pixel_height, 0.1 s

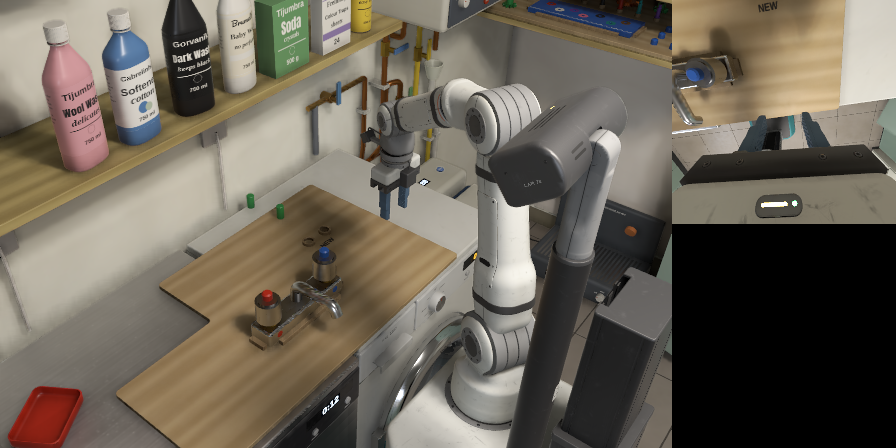R 126 943 1299, 1 100 0, 69 0 73, 50. Base. Camera 1147, 0 61 80, 100 0 0

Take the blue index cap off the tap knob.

R368215196500501500486 B500500500
